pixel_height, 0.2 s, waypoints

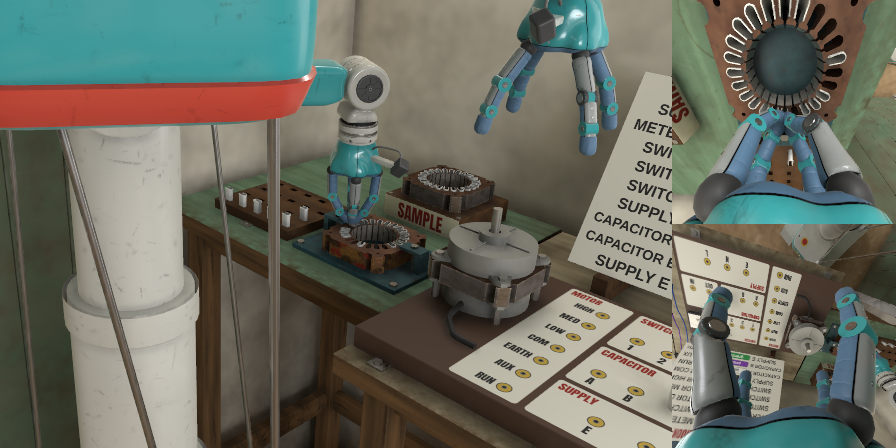R 229 211 778, 0 100 0, -28 0 96, 126, tips 0 -73 123, 72 0 123, 0 72 123, -72 0 123. L 53 481 1147, 0 100 2, 3 2 -100, 0, tips 0 4 123, 5 0 123, 0 -5 123, -6 0 123. Base. Camera 534, 2 40 92, 100 -6 0

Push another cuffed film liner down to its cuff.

R548121322500500500500 L349224037499500501500t500465463i456500441m500543440r543500442 B500500500
